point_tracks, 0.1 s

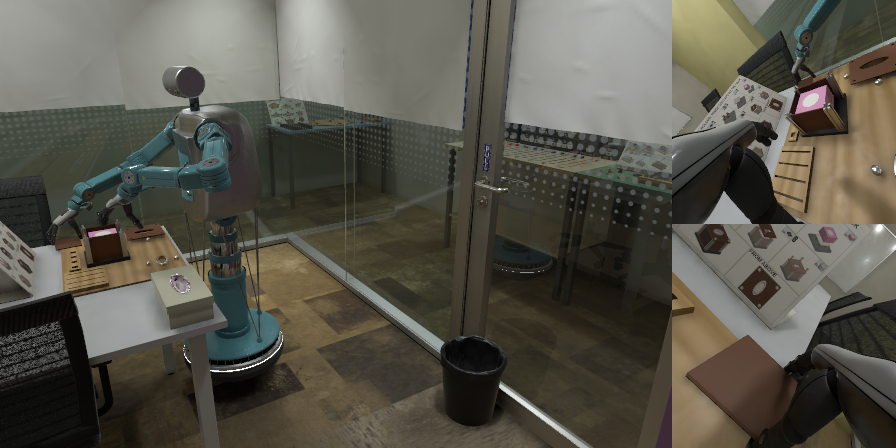R -1173 68 2099, 2 94 33, -83 20 -52, 95, tips 15 -7 124, 21 103 125, 4 102 125. L -750 11 1687, 1 94 34, 96 8 -26, 96, tips 15 29 113, 22 -122 114, 4 -123 115. Base. Camera 1517, -2 -94 -34
0: (60.4, 212.4, 2.060)
1: (80.7, 235.8, 2.129)
2: (51.2, 241.5, 2.069)
3: (0.015, -0.007, 0.124)
4: (0.021, 0.103, 0.125)
5: (0.004, 0.102, 0.125)
10: (115.5, 193.2, 1.647)
11: (135.3, 227.5, 1.672)
12: (107.4, 224.8, 1.703)
13: (0.015, 0.029, 0.113)
14: (0.022, -0.122, 0.114)
15: (0.004, -0.123, 0.115)
base: (0.000, 0.000, 0.000)

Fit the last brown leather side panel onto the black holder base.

0: (60.2, 211.4, 2.058)
1: (78.7, 235.2, 2.123)
2: (53.1, 240.1, 2.072)
3: (0.016, 0.017, 0.128)
4: (0.020, 0.085, 0.128)
5: (0.004, 0.095, 0.126)
14: (0.021, -0.123, 0.114)
